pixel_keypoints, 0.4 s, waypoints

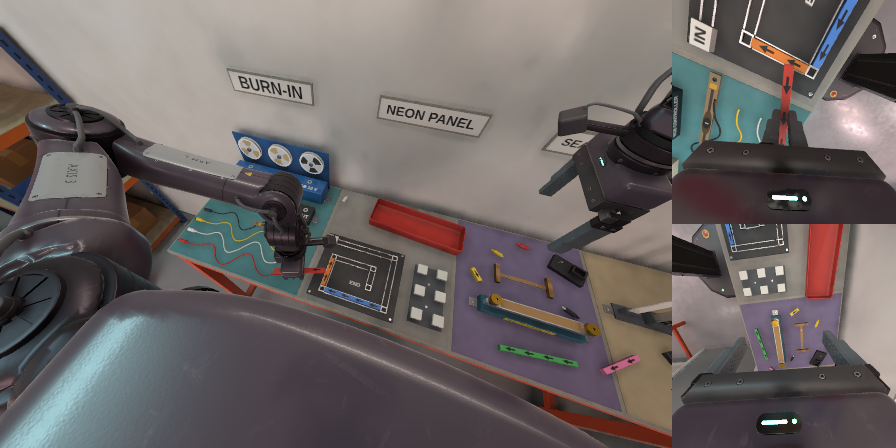R 360 -14 368, 0 54 84, 35 -79 51, 110. L -100 124 618, 0 54 84, 1 84 -54, 11. Base. Camera 1473, 0 -54 -84

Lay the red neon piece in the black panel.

R799401501723535501712445501 L508542490510576497505566486 B500500500
